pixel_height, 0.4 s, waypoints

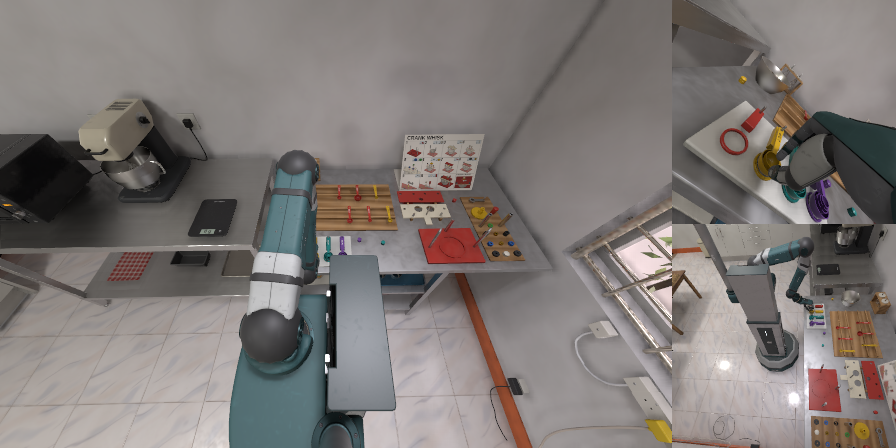R -98 866 476, 7 97 23, 3 -24 97, 3, tips 15 33 124, 16 60 125, 6 43 74. Base. Head -90 53. Camera 922, 0 80 60, 100 0 0

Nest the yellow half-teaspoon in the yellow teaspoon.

R310241082504498502499t500500500i500501500m500500500 B500500500
